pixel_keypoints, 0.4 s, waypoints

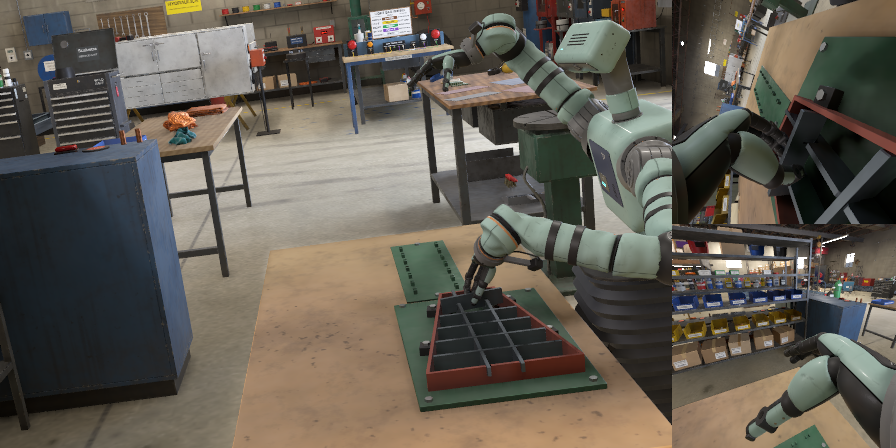R 213 -318 1951, -48 83 -28, -72 -19 67, 81, tips 13 -10 103, 18 89 104, 3 90 105. L 272 143 1679, -25 92 30, 3 32 -95, 21, tips 13 -23 104, 18 -55 106, 4 -56 105. Base. Camera 646, -13 -96 -25

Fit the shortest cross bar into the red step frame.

R613233500608296500574291500 L654524500636610504634602496t500493500i500510500m500507501 B500500500
